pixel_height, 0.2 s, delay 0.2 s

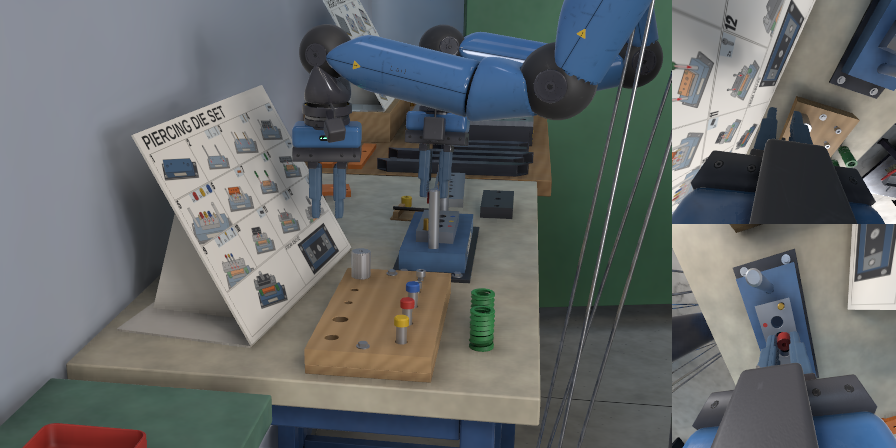R 153 408 1572, -6 98 -21, -97 -1 24, 19. L -14 392 1414, 0 100 0, 100 0 -6, 22. Base. Camera 513, 0 28 96, 100 1 0

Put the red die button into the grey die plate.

R436206083498493499481 L327207120500500500500 B500500500
